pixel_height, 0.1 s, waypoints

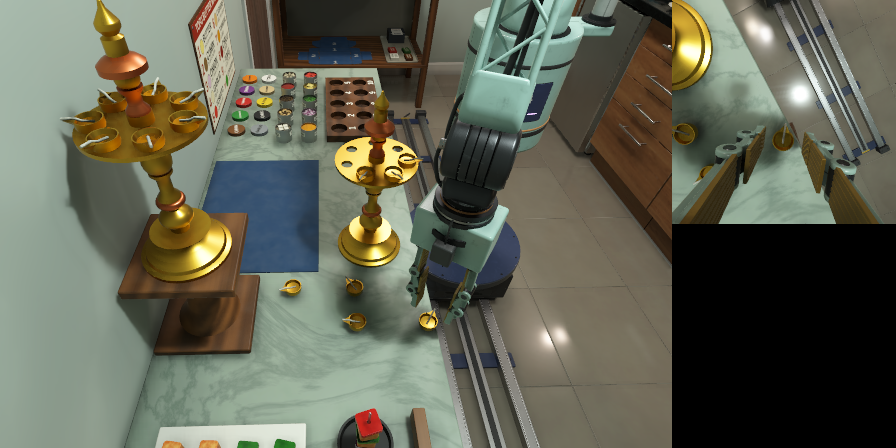R 193 654 457, 0 100 0, 83 0 -56, 56. Camera 726, 1 70 71, 100 -1 0

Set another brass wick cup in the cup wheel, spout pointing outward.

R432309044500500500500
